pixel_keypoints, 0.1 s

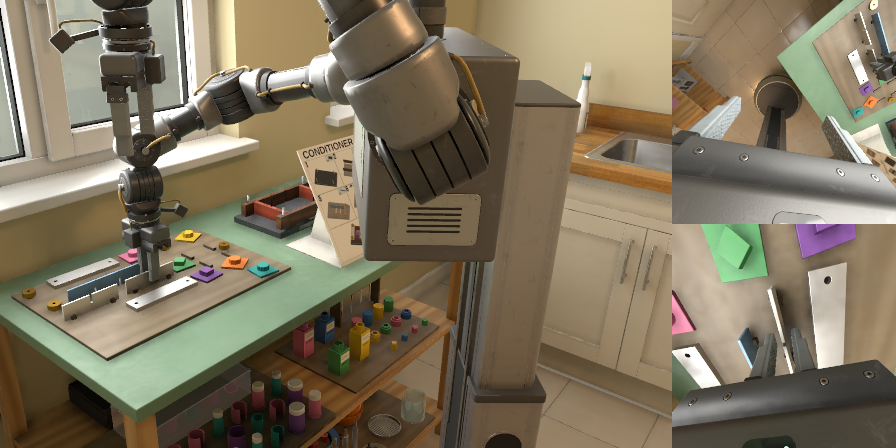R -415 109 1421, -3 92 38, 78 26 -57, 21. L -286 -127 917, -2 92 38, -2 -38 92, 110. Base. Camera 693, 2 -92 -38

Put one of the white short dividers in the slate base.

R309497500312569496317573504 L293239500 B500500500
